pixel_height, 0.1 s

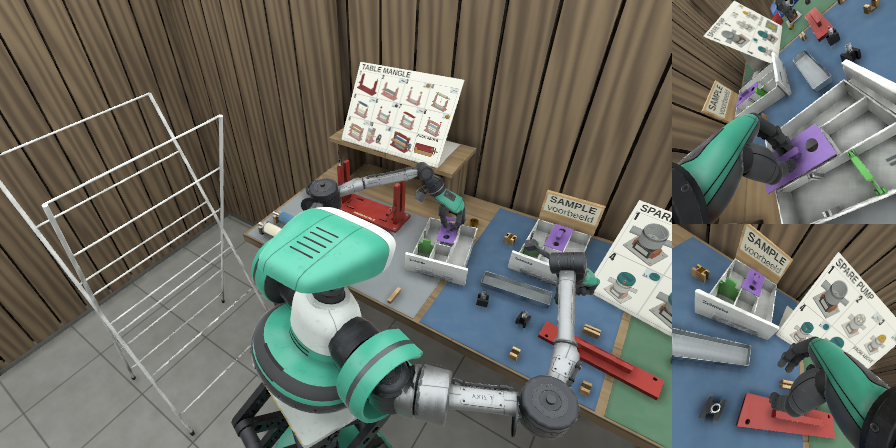R 551 895 740, 0 100 -1, 82 0 57, 40, tips 15 19 125, 24 74 125, 6 74 125, -10 40 66, -22 39 59. L 327 938 1099, 3 100 4, -90 1 43, 7, tips 15 -34 124, 23 -56 125, 7 -56 126, -10 -43 56, -22 -42 51. Base. Camera 1022, -4 63 77, 100 7 0

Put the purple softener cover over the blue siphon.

R564294128500500500499t500500500i500499500m500499500r500501499l500500500 L449226079500500500493t502487496i499506498m499506498r500501500l501501501
